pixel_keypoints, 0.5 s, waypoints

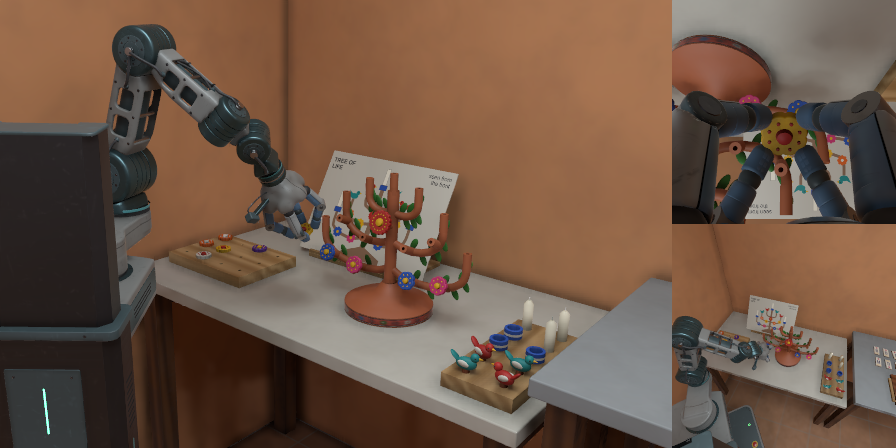R -75 8 1638, 35 66 66, -16 -66 74, 35, tips 0 -27 156, 28 0 157, 0 27 157, -27 0 157. Base. Camera 712, 2 -95 -30

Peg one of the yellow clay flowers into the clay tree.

R498484417530523436525500425t500510496i484500493m500482492r516500492 B500500500
